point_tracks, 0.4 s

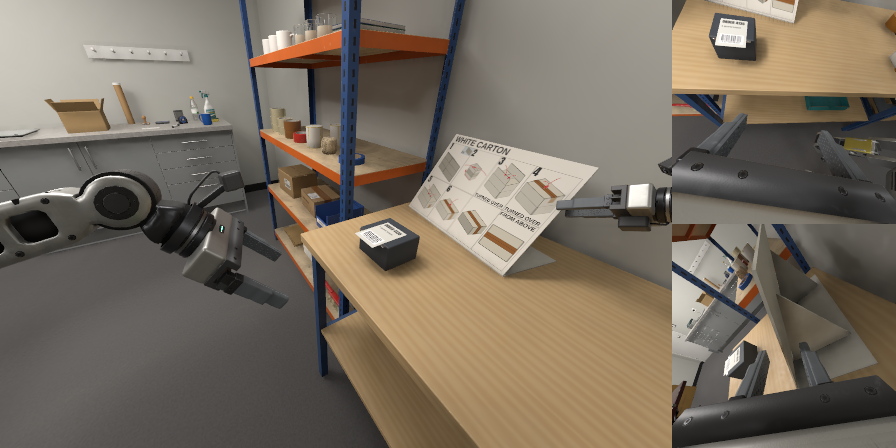R 516 -33 538, -50 0 86, 83 28 48, 43. L -96 79 382, 67 52 53, 28 48 -83, 98. Base. Camera 421, 0 -86 -50
0: (656.6, 204.6, 0.435)
1: (562.1, 203.5, 0.523)
2: (572.5, 212.5, 0.553)
10: (200.2, 235.7, 0.319)
11: (277.0, 301.1, 0.333)
12: (271.6, 251.1, 0.431)
base: (0.000, 0.000, 0.000)

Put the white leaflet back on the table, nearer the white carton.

0: (624.4, 205.6, 0.467)
1: (540.5, 204.5, 0.556)
2: (551.7, 212.9, 0.586)
10: (200.1, 235.7, 0.319)
11: (276.9, 301.1, 0.333)
12: (271.6, 251.1, 0.431)
